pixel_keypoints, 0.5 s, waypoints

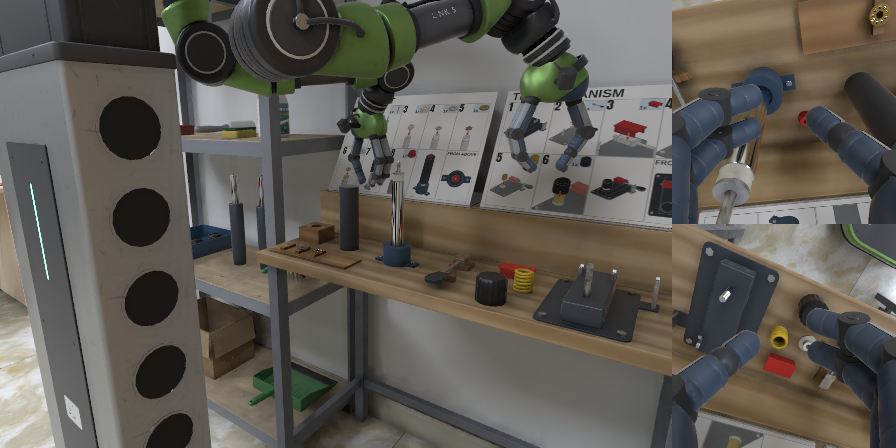R 316 -95 656, 1 97 24, -99 -2 15, 30, tips 0 -24 145, 12 23 147, -12 23 147. L 72 -101 953, 3 97 23, -61 -17 78, 28, tips 0 23 146, 12 -22 147, -12 -22 146. Base. Camera 337, -1 -97 -24

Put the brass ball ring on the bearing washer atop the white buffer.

R715280501725405501688405502t500500500i500500500m500500500 L478442593474513584486517599t500500500i500500500m500500500 B500500500
